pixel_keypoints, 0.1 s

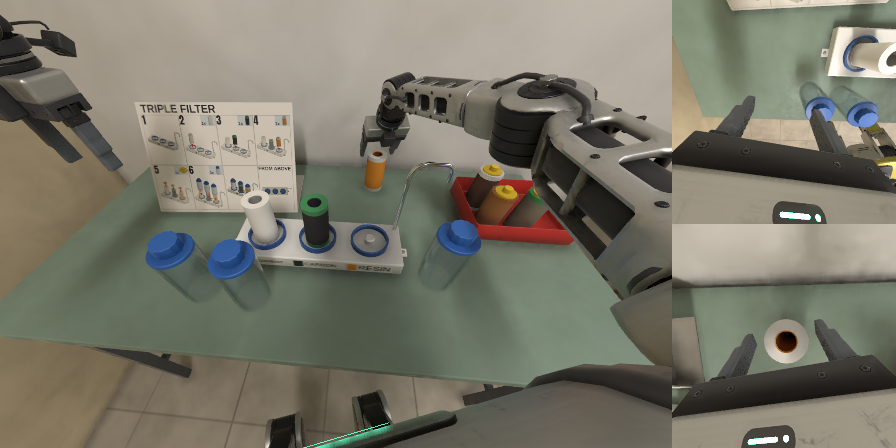R 126 -224 684, -5 30 95, 99 -10 9, 82. L -400 -108 364, 0 67 74, 96 20 -18, 77. Base. Head -12 48. Camera 490, 0 -67 -74

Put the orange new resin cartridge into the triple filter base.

R549360532523402527554399526 L175271501 B500500500
